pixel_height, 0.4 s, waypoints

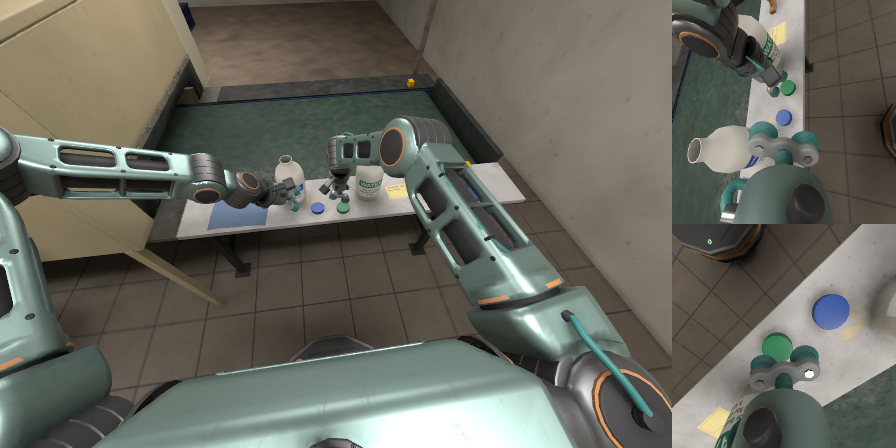R 13 647 545, 0 100 -1, -94 0 35, 40. L -121 518 436, 50 72 47, -6 57 -82, 40. Camera 716, 0 83 55, 100 0 0

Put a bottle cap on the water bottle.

R338197067501499500500 L295198197502500500500
